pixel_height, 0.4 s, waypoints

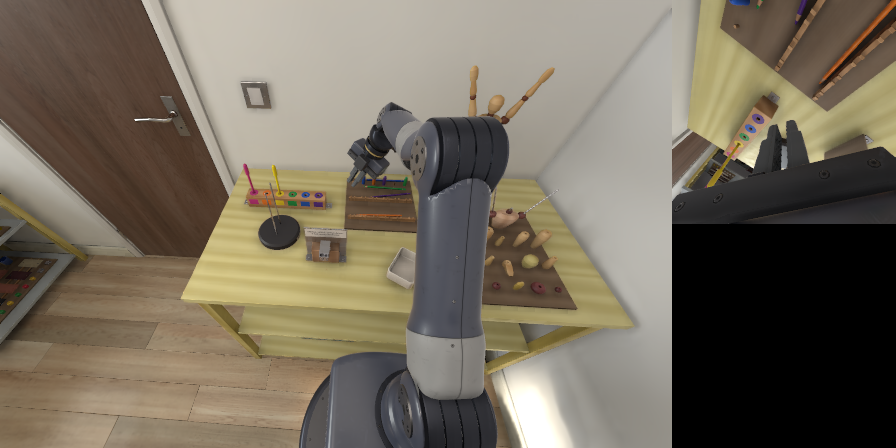R 54 515 610, -40 91 9, 69 36 -63, 10. Base. Head 4 50. Camera 662, 0 77 64, 100 0 0

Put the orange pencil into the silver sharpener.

R383192107453572508501 B500500500 E500499
